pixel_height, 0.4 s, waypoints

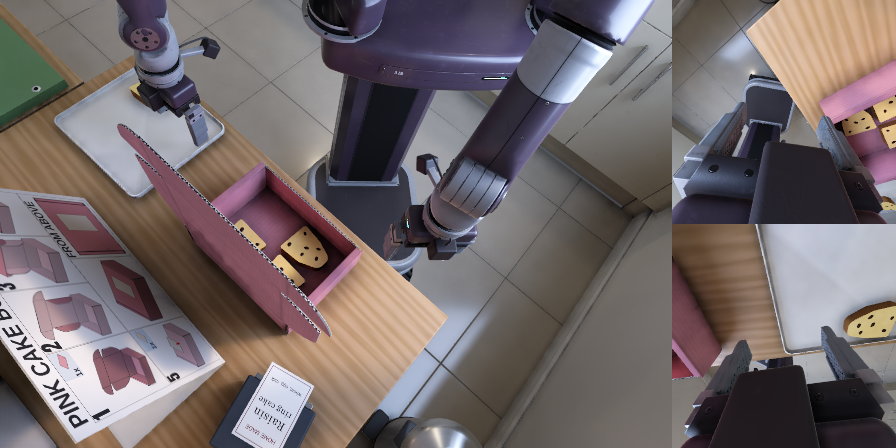R -216 678 495, 1 100 0, -75 1 66, 94. L 210 644 245, 0 100 0, -100 0 -5, 94. Base. Camera 782, 10 91 40, 99 -11 0

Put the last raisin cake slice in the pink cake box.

R147075069501499500500 L418248138500500500500 B500500500
